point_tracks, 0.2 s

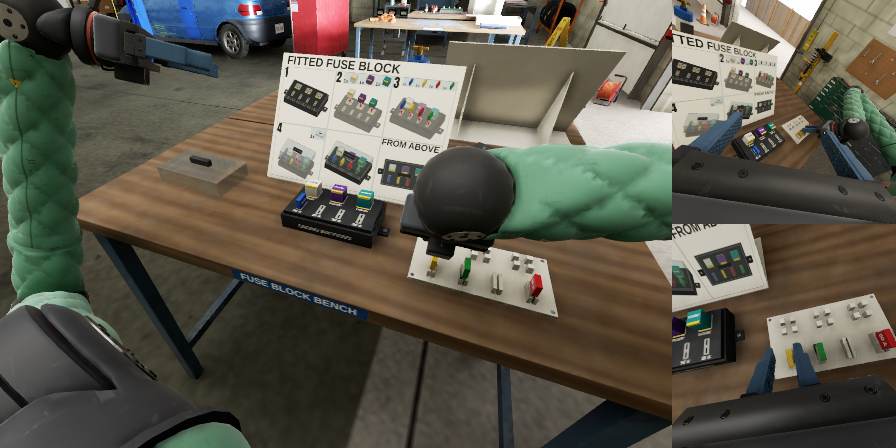R 164 20 486, 22 23 95, 94 22 -27, 26. L -191 -234 450, 94 10 32, 27 36 -89, 110. Camera 408, 0 -78 -63
0: (447.7, 216.8, 0.372)
1: (423.4, 232.4, 0.492)
2: (452.9, 239.1, 0.479)
10: (110.2, 41.2, 0.412)
11: (200.2, 59.6, 0.392)
12: (210.2, 68.8, 0.508)

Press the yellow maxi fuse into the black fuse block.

0: (447.1, 227.0, 0.381)
1: (423.6, 240.0, 0.501)
2: (452.6, 246.8, 0.488)
10: (110.5, 41.6, 0.412)
11: (200.2, 60.0, 0.393)
12: (210.2, 69.0, 0.509)
